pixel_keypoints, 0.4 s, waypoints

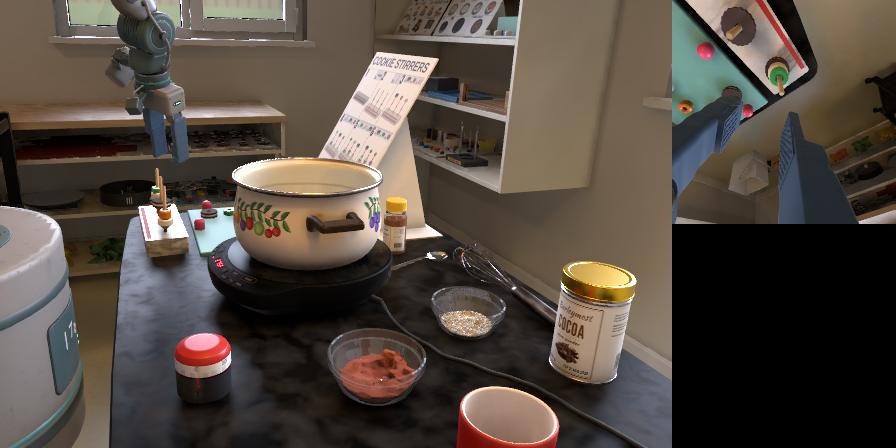R -356 -151 1174, -7 79 61, -83 -39 40, 43. Base. Camera 397, 2 -95 -32

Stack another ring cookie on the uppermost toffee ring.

R394345580404432555384419560 B500500500
